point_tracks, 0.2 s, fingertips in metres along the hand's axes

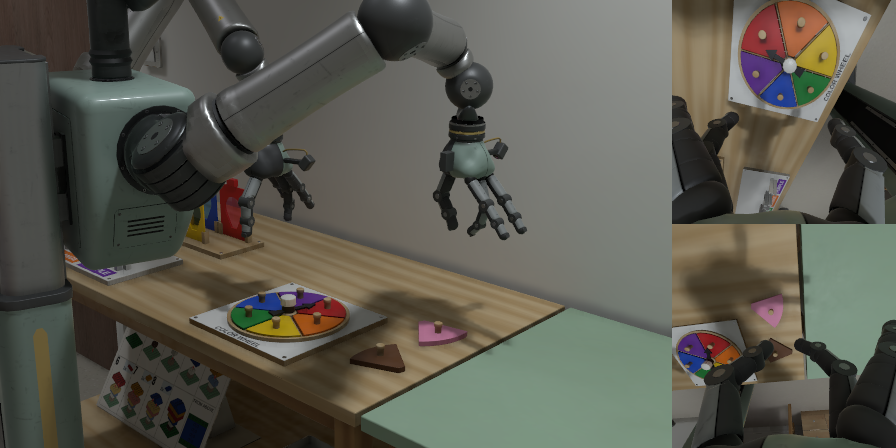R 214 0 1531, 0 96 30, 68 22 -70, 24, tips 0 -21 144, 23 103 129, 0 20 147, -23 103 129. L -124 -7 1654, 0 96 28, -54 23 -81, 105, tips 0 62 145, 23 -102 129, 0 -61 147, -23 -102 129. Base. Camera 664, 0 -96 -29
0: (464.9, 153.4, 1.495)
1: (451.8, 220.1, 1.546)
2: (471.8, 225.7, 1.515)
3 thumb: (0.000, -0.021, 0.144)
4 index: (0.023, 0.103, 0.129)
5 middle: (0.000, 0.020, 0.147)
6 ring: (-0.023, 0.103, 0.129)
10: (265.8, 154.5, 1.620)
11: (245.6, 227.2, 1.603)
12: (287.2, 211.4, 1.704)
13 thumb: (0.000, 0.062, 0.145)
14 index: (0.023, -0.102, 0.129)
15 middle: (0.000, -0.061, 0.147)
16 ring: (-0.023, -0.102, 0.129)
base: (0.000, 0.000, 0.000)

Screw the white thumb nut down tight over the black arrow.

0: (464.8, 153.3, 1.495)
1: (451.6, 219.9, 1.546)
2: (471.8, 225.6, 1.515)
3 thumb: (0.000, -0.022, 0.145)
10: (265.9, 154.8, 1.620)
11: (242.2, 228.9, 1.595)
12: (290.5, 210.4, 1.713)
13 thumb: (0.000, 0.073, 0.146)
14 index: (0.023, -0.103, 0.130)
15 middle: (0.000, -0.073, 0.147)
16 ring: (-0.023, -0.102, 0.130)
